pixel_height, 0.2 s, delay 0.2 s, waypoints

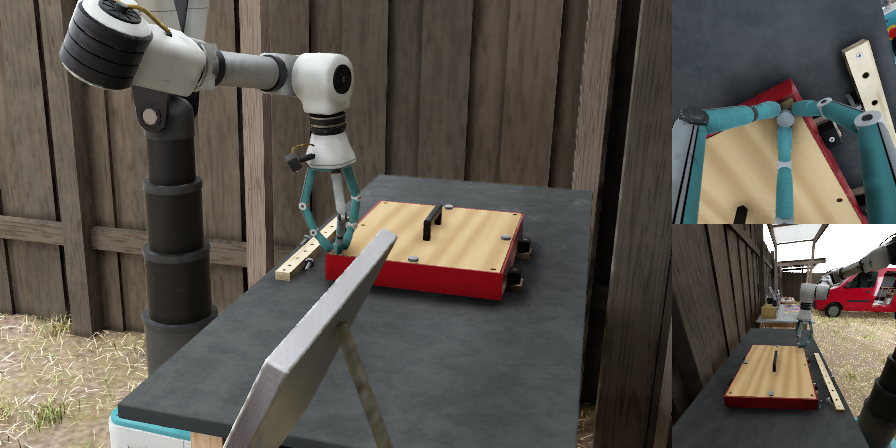R 2 447 1320, 7 100 6, -24 -5 97, 16, tips 0 -11 200, 11 9 202, -15 10 202. Base. Camera 521, 0 30 96, 100 0 0

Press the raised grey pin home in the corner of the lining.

R336231095493500508515t500489500i507502499m496502498 B500499500
